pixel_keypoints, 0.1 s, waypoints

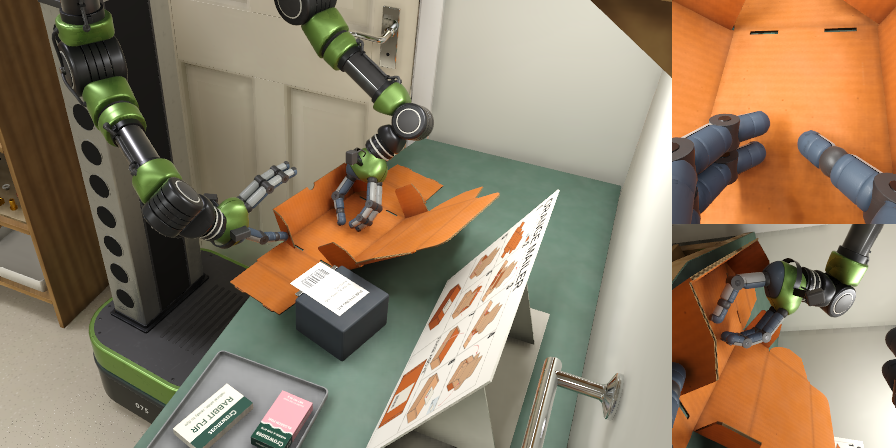R -98 -36 1301, 78 -30 55, 10 -81 -58, 126, tips 0 -76 145, 12 74 147, -12 74 147. L 28 -8 1430, -32 95 -7, -78 -22 59, 19, tips 0 18 145, 12 -18 146, -12 -19 147. Base. Camera 908, 2 -78 -62

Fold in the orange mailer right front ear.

R413480525464499523469403524t500501500i500500500m500500500 L530414502503494504521501501t500508502i500500500m500501500 B500500500
